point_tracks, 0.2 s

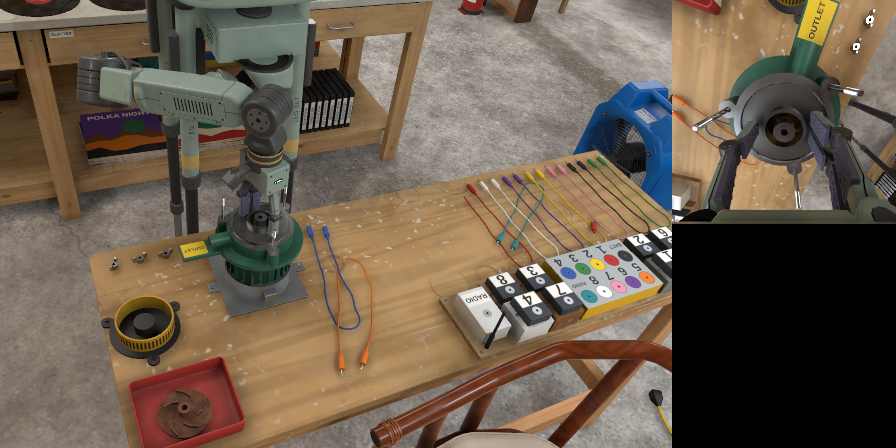R -146 -14 1180, -13 72 69, -66 -58 48, 64. Base. Camera 998, 13 -72 -69
0: (263.0, 167.8, 1.098)
1: (273.3, 228.4, 1.160)
2: (247.4, 203.6, 1.200)
base: (0.000, 0.000, 0.000)

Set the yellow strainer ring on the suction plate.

0: (263.1, 167.8, 1.098)
1: (274.4, 229.5, 1.158)
2: (246.3, 202.5, 1.202)
